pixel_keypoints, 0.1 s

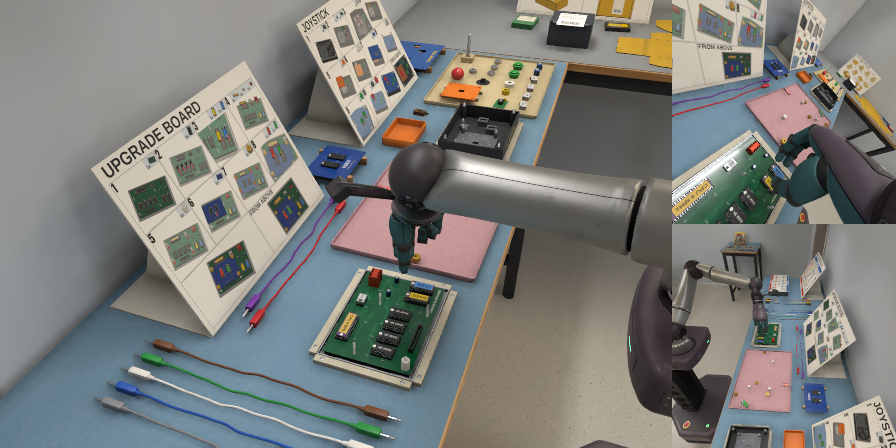R 102 50 964, 3 82 57, 10 -57 82, 20, tips 15 29 124, 24 64 125, 7 64 125, -10 41 66, -22 40 60. Base. Camera 693, -3 -82 -57

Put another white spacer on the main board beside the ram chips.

R568408563565516562566497556t500501500i500500500m500500500r500500500l500500500 B500500500
